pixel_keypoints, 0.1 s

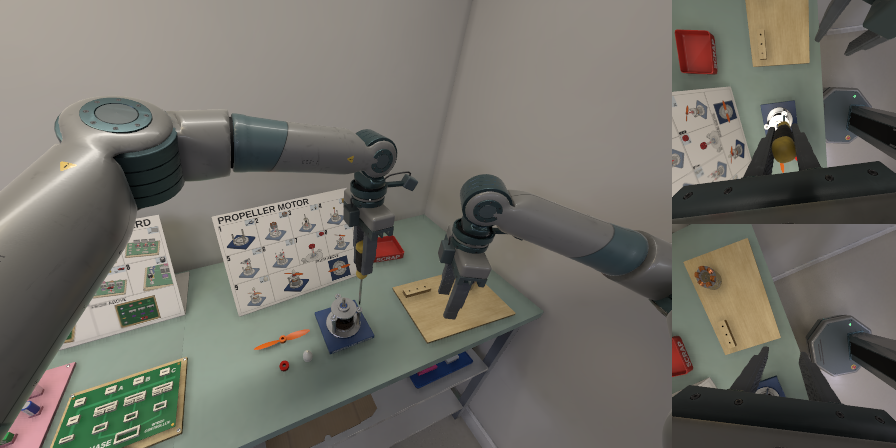R 249 172 589, 0 82 57, -15 56 -81, 56. L 62 91 604, 0 83 56, 38 52 -76, 29. Base. Camera 667, 0 -82 -57

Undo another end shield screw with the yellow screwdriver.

R624554500 L529494500525567505527551495
